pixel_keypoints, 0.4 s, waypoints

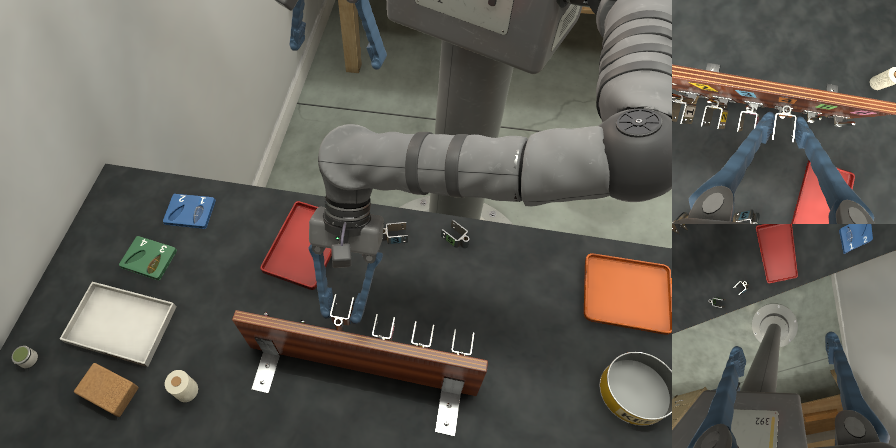R 2 -273 880, 10 53 85, -91 -29 29, 124. L 10 130 871, -3 87 50, -97 -16 21, 29. Camera 1762, -10 -53 -85

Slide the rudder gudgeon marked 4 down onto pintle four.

R492140500 L512532517501627512514631518
